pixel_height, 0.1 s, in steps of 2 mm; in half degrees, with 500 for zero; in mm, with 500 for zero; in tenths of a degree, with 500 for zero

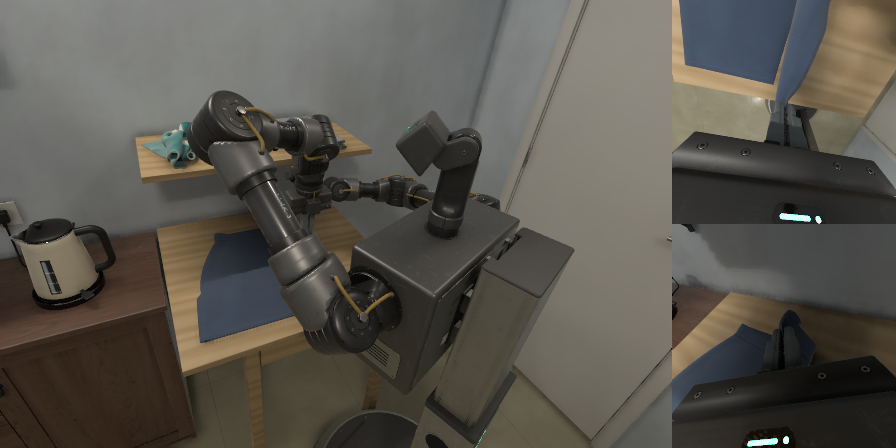R -187 683 1158, -78 44 45, 50 0 86, 4. L -38 550 810, -1 100 0, 90 1 43, 3. Base. Camera 1623, 4 54 84, 100 -7 0

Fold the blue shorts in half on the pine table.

R271204470500500500498 L306230537500500500499 B500500500
